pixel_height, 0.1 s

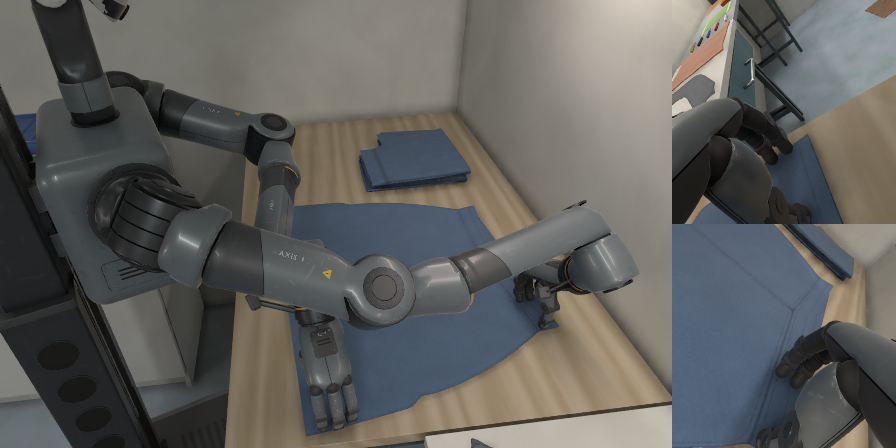R 339 688 669, 0 100 2, -19 -2 98, 52, tips 17 12 124, 27 81 125, 6 81 125, -16 81 121. L -50 688 479, 1 100 0, -29 1 96, 52, tips 16 -12 124, 27 -81 125, 6 -81 124, -16 -81 121. Base. Camera 705, -2 58 81, 100 4 0

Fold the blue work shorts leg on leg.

R533309014500500500501t500500500i500500499m500500500r500500500 L322403013500500500499t501500500i500500500m500500500r500500500 B500500500
